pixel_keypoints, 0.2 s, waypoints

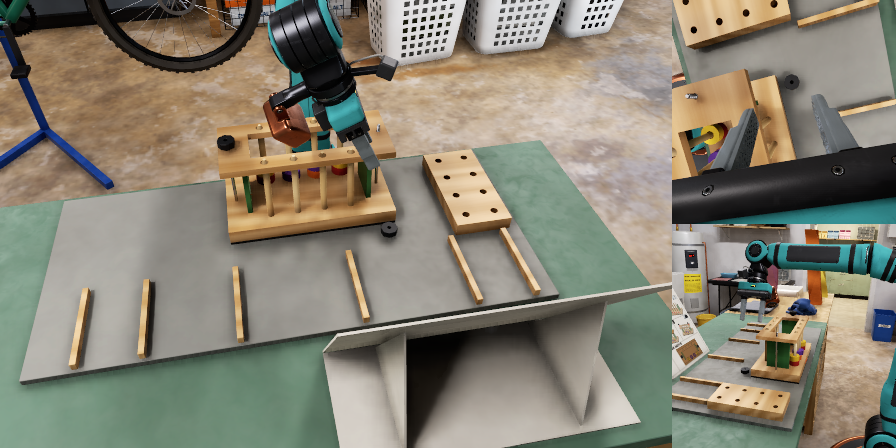R 51 -121 901, 41 61 68, 15 69 -71, 54. Camera 749, -1 -72 -70

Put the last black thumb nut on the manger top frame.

R530361506537405519569435534
